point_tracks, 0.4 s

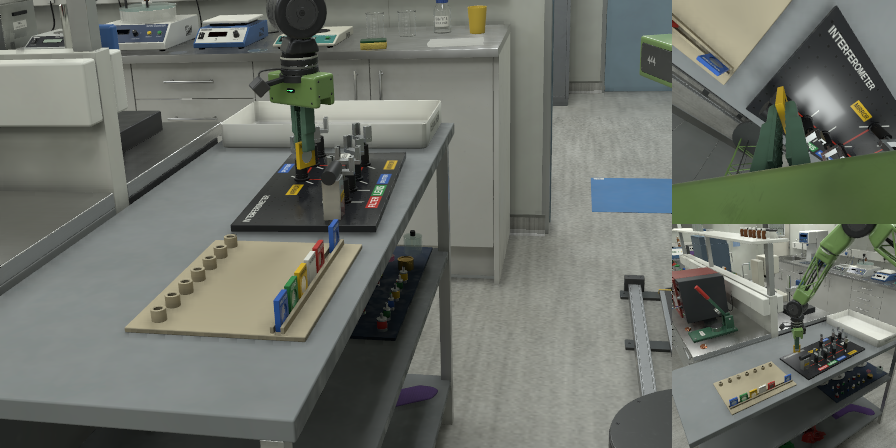R -53 -122 1644, 5 95 32, -74 -18 65, 7. Base. Camera 546, -6 -95 -32
0: (299.7, 83.0, 1.606)
1: (309.8, 153.4, 1.635)
2: (298.7, 151.4, 1.653)
base: (0.000, 0.000, 0.000)

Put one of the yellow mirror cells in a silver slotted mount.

0: (310.9, 70.8, 1.661)
1: (317.5, 139.2, 1.690)
2: (312.0, 137.1, 1.707)
